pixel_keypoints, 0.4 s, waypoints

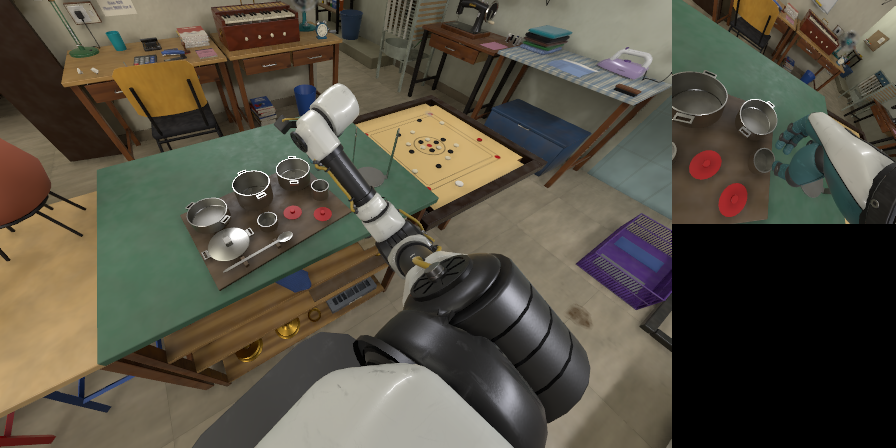R -54 -171 673, -4 62 78, -30 -76 58, 17, tips 15 31 124, 24 63 125, 6 63 125, -10 40 67, -21 39 60. Base. Camera 586, 3 -61 -79

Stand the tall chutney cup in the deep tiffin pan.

R479356528481422522478408528t500500500m500500500r500500499l500500500 B500500500
